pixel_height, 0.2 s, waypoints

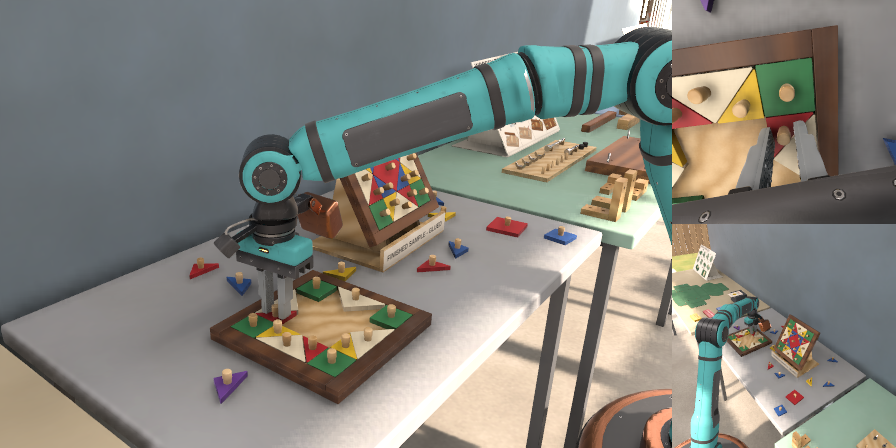R -89 487 824, 0 100 0, -85 0 53, 22. Base. Camera 526, 0 39 92, 100 -1 0

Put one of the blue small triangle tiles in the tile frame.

R274290064500500501512 B501501500
